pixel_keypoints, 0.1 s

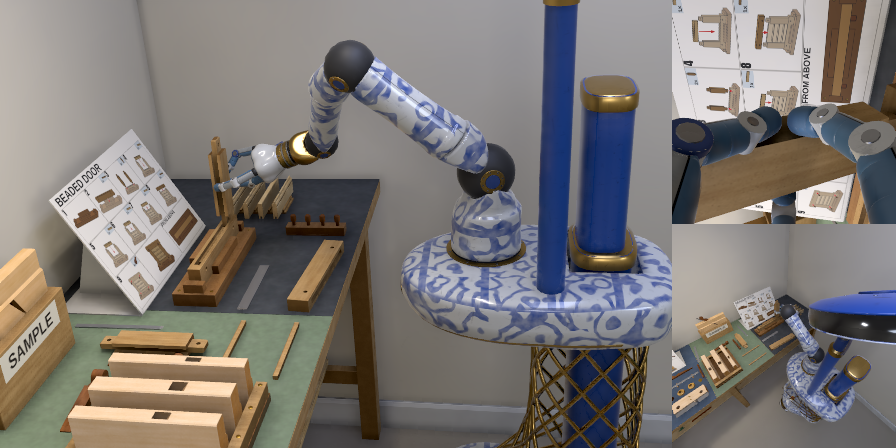R -252 -107 1970, -88 30 37, 26 95 -15, 31, tips 0 -11 145, 9 6 147, -42 24 147. Base. Camera 908, -8 -90 -43

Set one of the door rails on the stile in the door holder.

R435408501390422500393444502t500503499i491503497m514491498
